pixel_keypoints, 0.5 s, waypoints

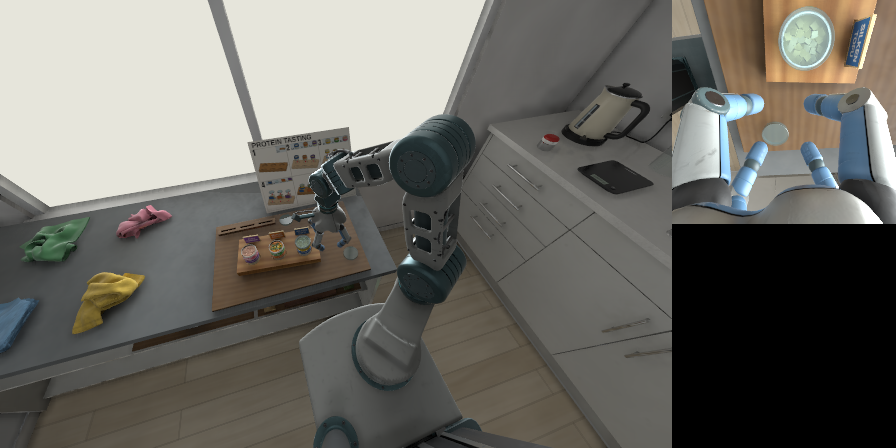R -24 48 781, 0 61 79, 54 -67 51, 70, tips 0 -45 157, 44 0 157, 0 45 157, -44 0 157. Base. Camera 764, 0 -61 -79

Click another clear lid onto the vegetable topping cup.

R516499544509541543520518534t500501500i500500500m500500500r500500500 B500500500
